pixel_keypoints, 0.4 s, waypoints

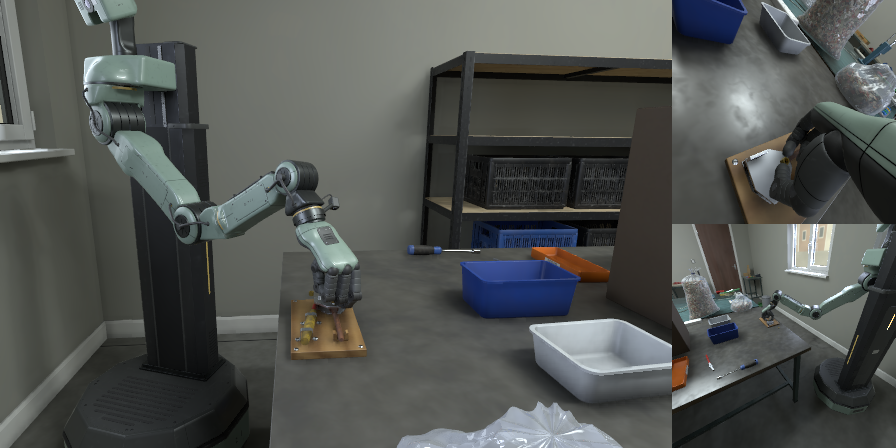R -6 159 809, -9 96 28, 65 27 -71, 5, tips 23 39 129, 24 73 130, 8 53 86, -13 50 76. Base. Camera 361, 1 -98 -22

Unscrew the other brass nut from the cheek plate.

R500533503495614502495621502t500500500i500500500m500499503r500499503 B500500500
